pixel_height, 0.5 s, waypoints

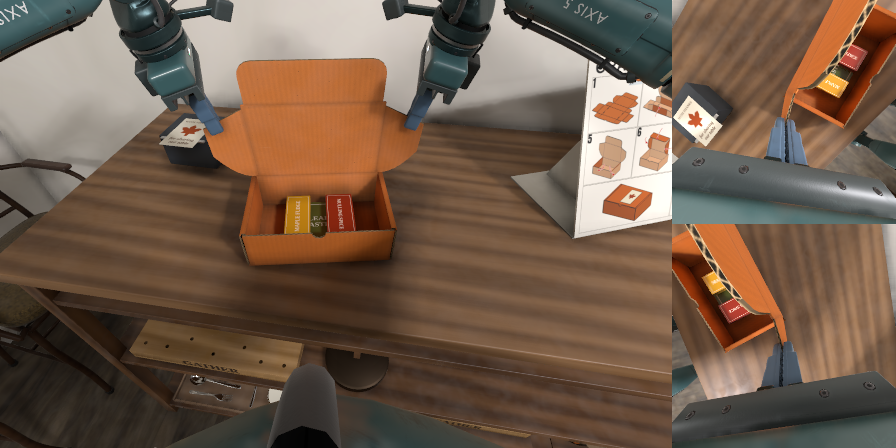R 121 247 479, -21 96 20, 21 -15 97, 2. L -187 246 463, 19 96 23, 31 16 -94, 2. Base. Head -4 45. Camera 444, 0 71 71, 100 0 0

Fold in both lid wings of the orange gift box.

R407128192503550509498 L218132193505450490498 B500500500
